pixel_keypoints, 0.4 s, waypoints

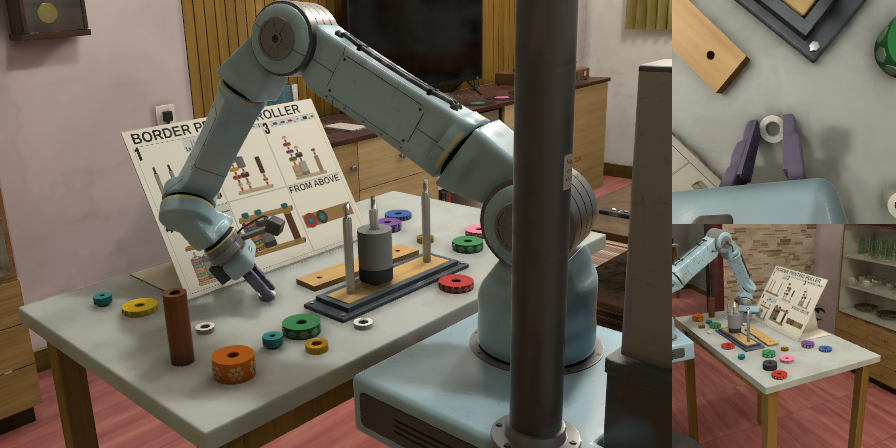R -115 113 1257, 62 74 26, 6 29 -96, 26. Base. Camera 489, -5 -95 -30

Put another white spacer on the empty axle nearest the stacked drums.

R423404443469485450474495452 B500500500
